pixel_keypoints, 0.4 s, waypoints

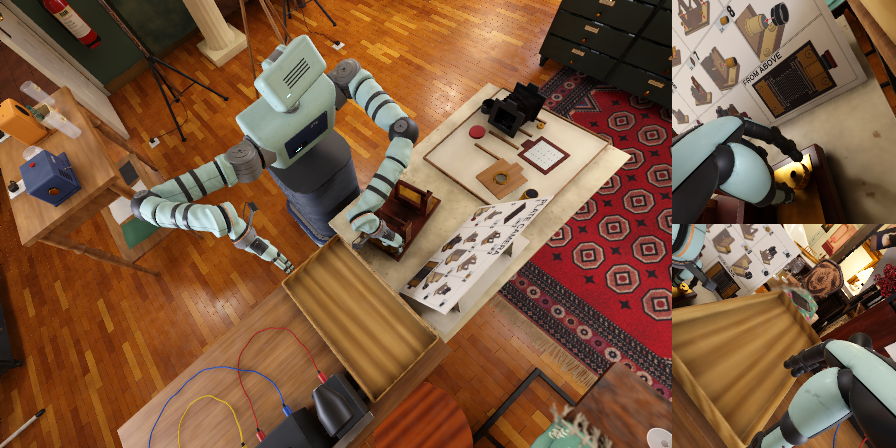R -166 100 868, 20 40 89, 75 52 -40, 81, tips 13 -10 103, 18 89 104, 3 90 105. L 197 83 1028, 20 40 90, -93 -21 30, 2, tips 0 -30 104, 26 -53 105, 6 -37 59. Base. Camera 1037, -20 -40 -89

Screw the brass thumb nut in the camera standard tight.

R425529500431536500454565500 L555515501551532503561537499t510510500i490492499m500500499 B500499500
